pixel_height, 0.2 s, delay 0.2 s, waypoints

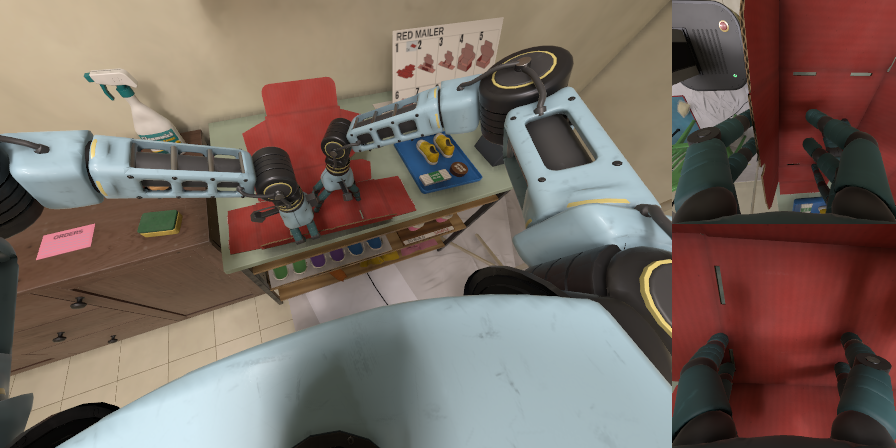R 17 558 399, 0 100 1, -94 0 -33, 112, tips 19 -66 131, 19 67 130, -19 67 130, -19 -66 131. L -60 502 275, 15 98 12, -29 -7 95, 46, tips 19 30 130, 19 -32 131, -19 -34 131, -19 30 131. Base. Head -17 61. Camera 572, 3 87 49, 100 -3 0

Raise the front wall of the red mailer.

R335199007499499500491t500502502i500496502m500495502r500503502 L298212066490500488497t500500500i500504500m500510499r500501499 B500500500 E501500
